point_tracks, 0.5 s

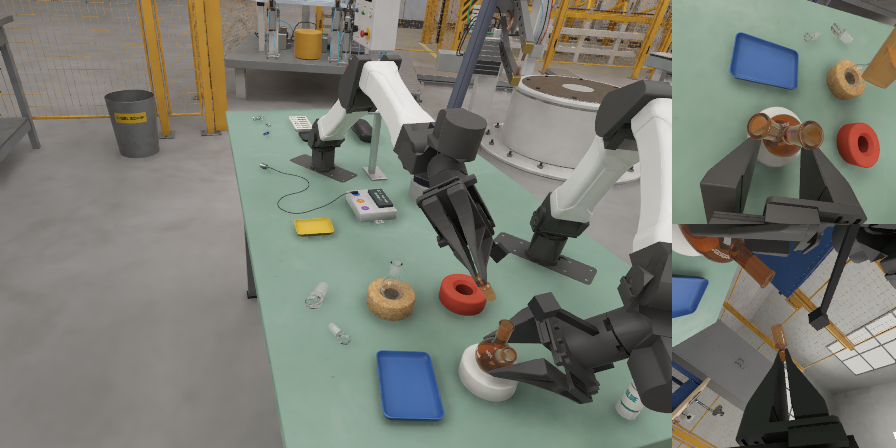R 178 65 535, -8 63 -77, 83 -38 -40, 5. L 219 179 590, -67 47 57, 11 -70 71, 49. Camera 500, 6 -85 -53
0: (463.6, 215.8, 0.627)
1: (468.7, 278.8, 0.540)
2: (488.2, 272.0, 0.530)
10: (581.7, 323.6, 0.522)
11: (490.6, 331.3, 0.615)
12: (498.2, 377.1, 0.566)

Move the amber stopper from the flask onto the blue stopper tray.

0: (431.6, 243.4, 0.624)
1: (422.6, 325.2, 0.572)
2: (432.3, 322.0, 0.555)
10: (581.4, 323.2, 0.522)
11: (490.8, 332.7, 0.613)
12: (498.0, 375.3, 0.568)
